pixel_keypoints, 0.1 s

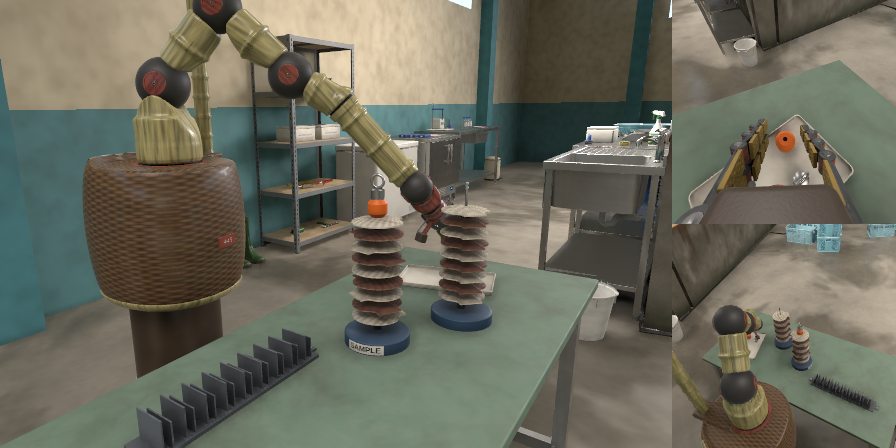R 374 72 1372, 61 59 52, 52 19 -83, 52. Base. Camera 490, -2 -97 -24

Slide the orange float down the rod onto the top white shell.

R611516509623547508641557508 B500500500
